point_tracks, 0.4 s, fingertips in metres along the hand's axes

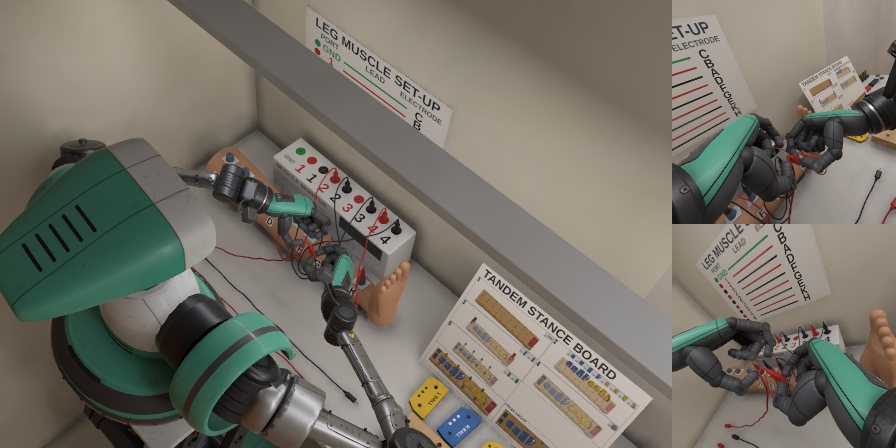R -50 67 1611, -66 -30 68, 71 -55 45, 1, tips 18 34 107, 19 55 108, 6 45 62, -10 43 56, -22 42 51. L -54 40 1592, 30 78 55, -93 38 -2, 12, tips 17 -28 106, 17 -66 107, 7 -43 74, -10 -40 66, -21 -39 59. Base. Camera 2420, 6 -58 -81
0: (349.5, 273.6, 1.529)
1: (308.0, 256.9, 1.606)
2: (315.2, 251.3, 1.616)
3 thumb: (0.018, 0.034, 0.107)
4 index: (0.019, 0.055, 0.108)
5 middle: (0.006, 0.045, 0.062)
6 ring: (-0.010, 0.043, 0.056)
7 little: (-0.022, 0.042, 0.051)
10: (290.7, 196.7, 1.526)
11: (302.7, 244.7, 1.592)
12: (316.5, 239.1, 1.592)
13 thumb: (0.017, -0.028, 0.106)
14 index: (0.017, -0.066, 0.107)
15 middle: (0.007, -0.043, 0.074)
16 ring: (-0.010, -0.040, 0.066)
17 little: (-0.021, -0.039, 0.059)
base: (0.000, 0.000, 0.000)

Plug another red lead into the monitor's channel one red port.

0: (349.4, 273.7, 1.529)
1: (308.1, 256.8, 1.607)
2: (314.9, 251.6, 1.615)
3 thumb: (0.020, 0.042, 0.103)
4 index: (0.021, 0.046, 0.103)
6 ring: (-0.011, 0.043, 0.056)
7 little: (-0.021, 0.042, 0.051)
10: (294.2, 210.9, 1.526)
11: (306.2, 254.8, 1.601)
12: (318.4, 249.1, 1.603)
13 thumb: (0.017, -0.031, 0.106)
14 index: (0.017, -0.064, 0.107)
15 middle: (0.007, -0.044, 0.074)
